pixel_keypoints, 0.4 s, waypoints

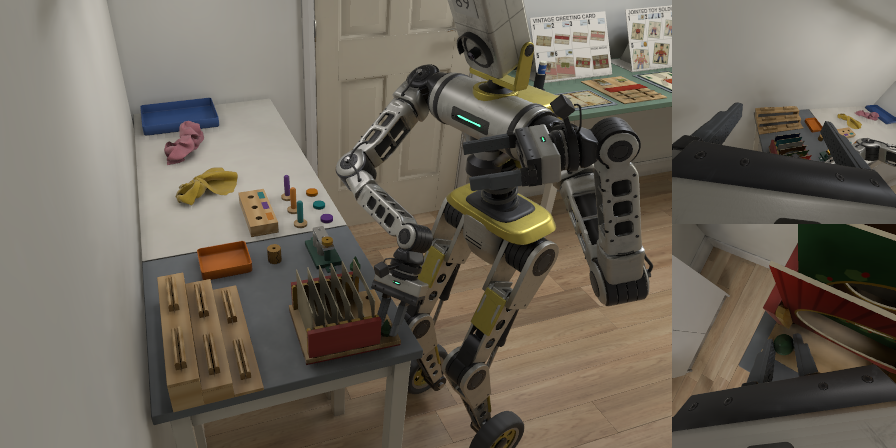R 114 229 1257, -28 95 12, -83 -30 48, 26. L 220 -95 904, -97 14 21, 10 -56 82, 110. Base. Camera 919, 0 -83 -55

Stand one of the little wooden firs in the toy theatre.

R565575500562658498539643502 L714391500 B500500500
